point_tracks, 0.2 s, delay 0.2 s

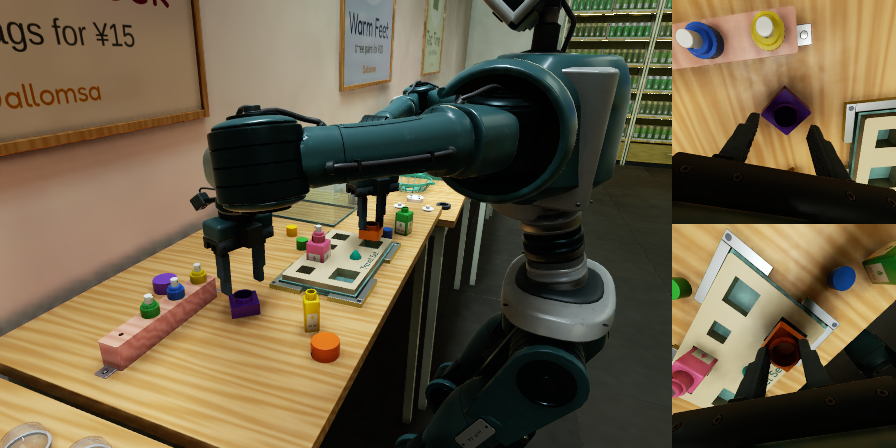R 80 -4 993, -1 94 35, 88 -16 45, 35. L -164 99 763, -1 94 35, 67 -25 70, 58. Base. Camera 1283, 1 -93 -36
0: (372.4, 170.1, 0.950)
1: (359.8, 223.3, 0.980)
2: (380.0, 219.6, 1.005)
10: (237.2, 214.7, 0.721)
11: (259.5, 271.8, 0.790)
12: (223.0, 287.1, 0.735)
base: (0.000, 0.000, 0.000)

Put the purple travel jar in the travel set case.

0: (372.2, 173.5, 0.953)
1: (360.5, 226.3, 0.984)
2: (379.1, 222.8, 1.007)
10: (237.8, 218.8, 0.724)
11: (259.9, 275.3, 0.793)
12: (223.6, 290.8, 0.739)
